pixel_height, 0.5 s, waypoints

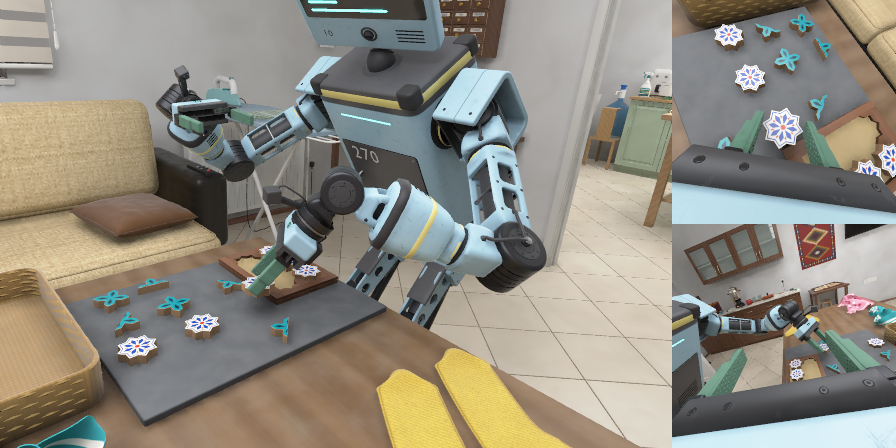R -224 159 989, 70 7 -71, -71 6 -70, 110. L -110 371 711, -64 77 -5, -7 0 100, 56. Base. Camera 442, 2 35 94, 100 -6 0

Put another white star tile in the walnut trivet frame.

R224122283 L281262066501514499497 B500500500
